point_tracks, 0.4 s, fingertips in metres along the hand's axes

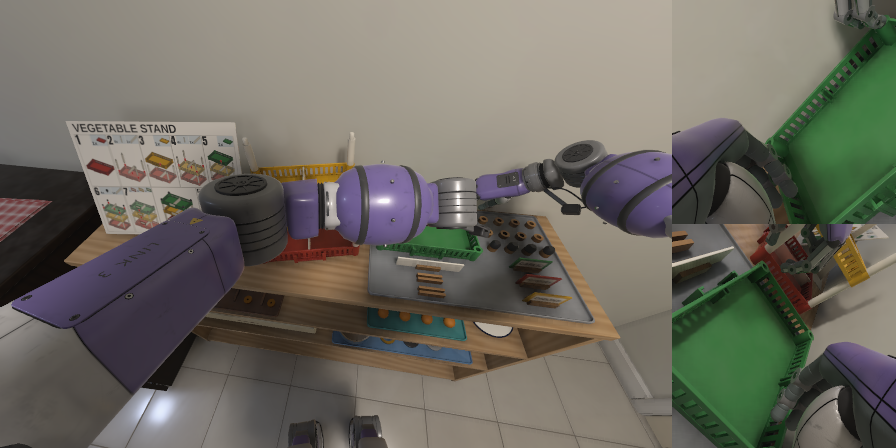R 384 -52 629, 5 32 95, -99 -12 9, 28, tips 15 25 125, 24 68 125, 7 69 125, -10 40 66. L 153 10 558, -25 59 77, -14 76 -63, 28, tips 15 -25 124, 24 -68 125, 6 -68 126, -10 -40 66. Base. Head -4 50. Camera 528, 0 -64 -76
0: (501.0, 183.6, 0.515)
1: (482.2, 205.3, 0.627)
2: (464.2, 203.4, 0.631)
3 thumb: (0.015, 0.025, 0.125)
4 index: (0.024, 0.068, 0.125)
5 middle: (0.007, 0.069, 0.125)
6 ring: (-0.010, 0.040, 0.066)
10: (423.9, 193.4, 0.466)
11: (397.2, 234.6, 0.543)
12: (396.6, 219.7, 0.573)
13 thumb: (0.015, -0.025, 0.124)
14 index: (0.024, -0.068, 0.125)
15 middle: (0.006, -0.068, 0.126)
16 ring: (-0.010, -0.040, 0.066)
base: (0.000, 0.000, 0.000)
head: (-0.073, 0.870)

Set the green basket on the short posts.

0: (498.9, 187.6, 0.524)
1: (481.2, 207.9, 0.636)
2: (463.3, 206.1, 0.640)
3 thumb: (0.015, 0.026, 0.125)
4 index: (0.023, 0.068, 0.125)
5 middle: (0.006, 0.070, 0.125)
10: (419.6, 203.3, 0.487)
11: (394.4, 241.5, 0.564)
12: (394.2, 226.9, 0.595)
head: (-0.071, 0.870)
